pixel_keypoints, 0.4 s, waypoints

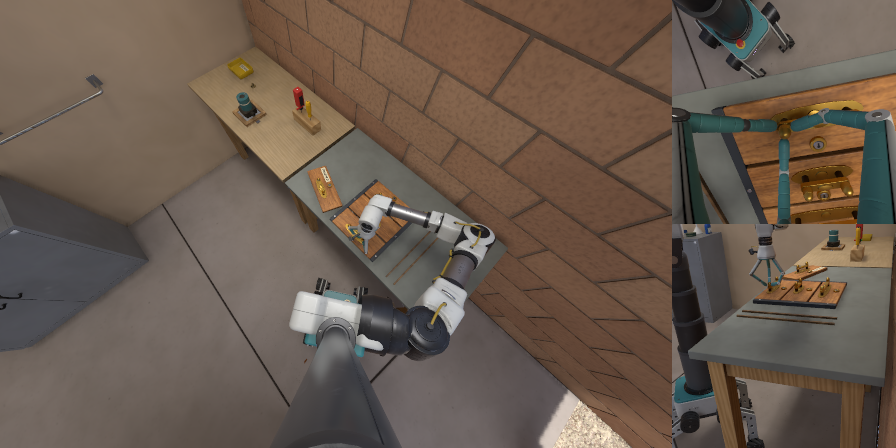R 135 84 1141, 0 36 93, -4 -93 36, 21, tips 0 -17 167, 15 8 167, -15 9 167. Base. Camera 1125, 0 -36 -93

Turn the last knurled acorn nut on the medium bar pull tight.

R528512500528525504523520496t500504500i496498500m504497500 B500500500
